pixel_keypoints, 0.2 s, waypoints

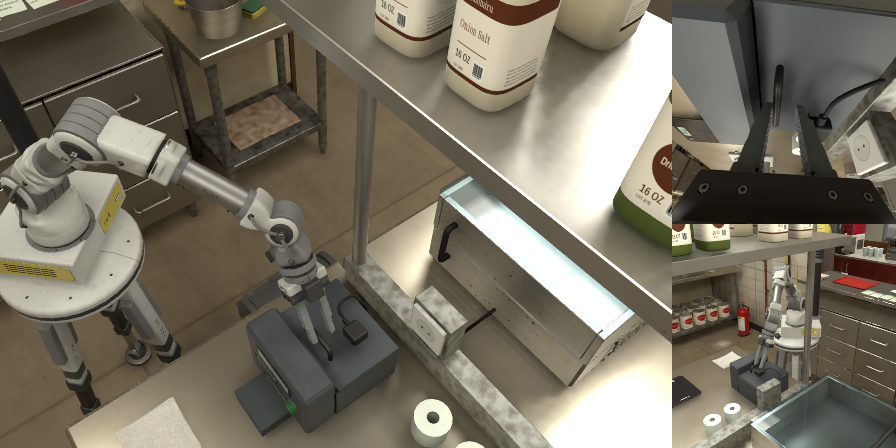R -28 202 1150, 25 83 50, 80 -47 38, 28. Camera 2051, 0 -62 -78

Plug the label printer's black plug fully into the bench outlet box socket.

R466581498475663500493645498
